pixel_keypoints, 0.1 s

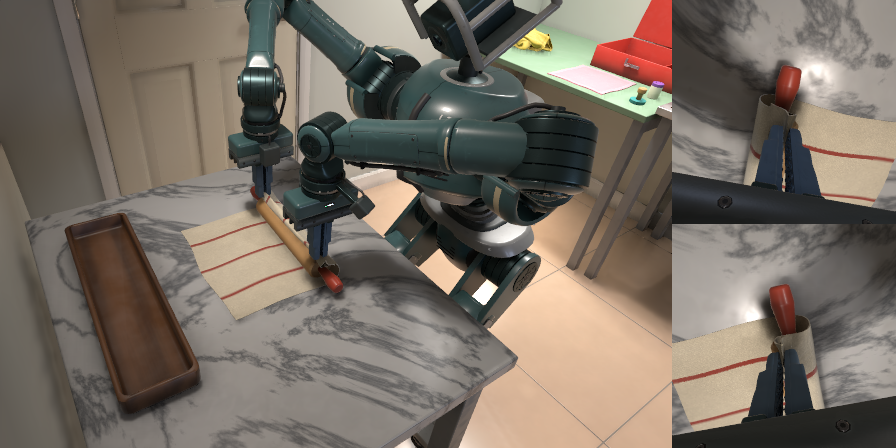R -143 -68 958, -6 79 61, 84 -29 46, 4. L -30 43 820, -6 80 60, -84 28 -46, 5. Base. Camera 595, 6 -80 -60

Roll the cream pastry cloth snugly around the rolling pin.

R422365496414452493433443501 L482448496467544492489532501 B500500500
